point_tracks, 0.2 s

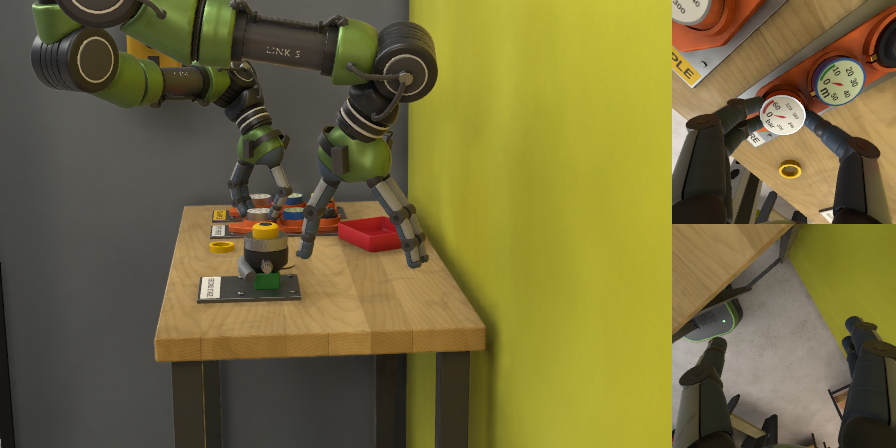R 29 31 1345, 7 97 23, 90 4 -43, 126, tips 0 -75 146, 12 74 147, -12 74 147. L -135 -25 2001, -3 96 26, 82 17 -55, 39, tips 0 28 144, 12 -29 146, -12 -28 146. Base. Camera 481, -1 -97 -23
0: (352.4, 150.4, 1.318)
1: (304.7, 246.0, 1.377)
2: (415.5, 252.0, 1.314)
3: (0.000, -0.075, 0.146)
4: (0.012, 0.074, 0.147)
5: (-0.012, 0.074, 0.147)
10: (259.8, 143.1, 1.969)
11: (272.3, 211.9, 1.985)
12: (246.3, 206.4, 2.017)
13: (0.000, 0.028, 0.144)
14: (0.012, -0.029, 0.146)
15: (-0.012, -0.028, 0.146)
base: (0.000, 0.000, 0.000)

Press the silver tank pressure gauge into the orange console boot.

0: (352.8, 150.2, 1.319)
1: (305.1, 245.7, 1.378)
2: (415.8, 251.7, 1.315)
10: (259.6, 141.0, 1.969)
11: (269.1, 209.2, 1.988)
12: (249.5, 205.2, 2.013)
13: (0.000, 0.006, 0.137)
14: (0.012, -0.008, 0.140)
15: (-0.012, -0.009, 0.141)
